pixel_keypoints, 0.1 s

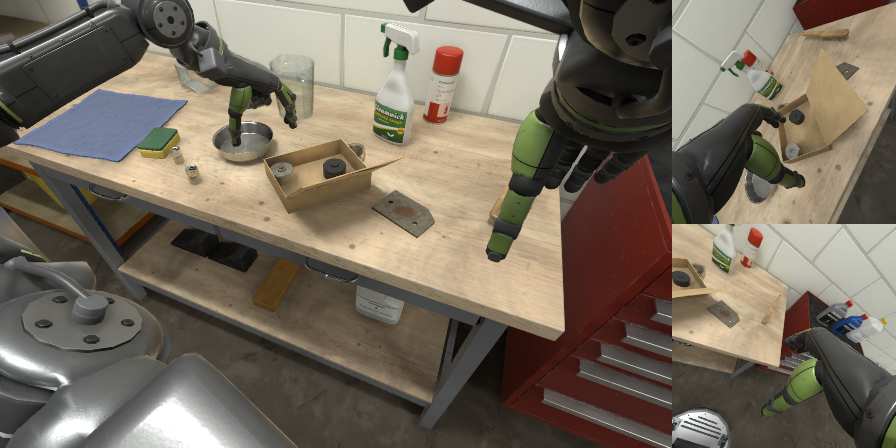R 162 -16 297, 0 70 72, 62 -56 55, 96, tips 15 -12 123, 21 106 124, 4 106 125, -13 107 122, -28 104 102. L -125 -165 598, -2 64 77, -81 44 -39, 90, tips 15 5 124, 24 -100 125, 6 -99 125, -10 -40 66, -22 -39 59. Camera 507, 0 -70 -72

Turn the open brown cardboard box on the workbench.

R762257499661531500704422500 L424264575404369578462344561t500501500i500500500m500500500r500500500l500500500
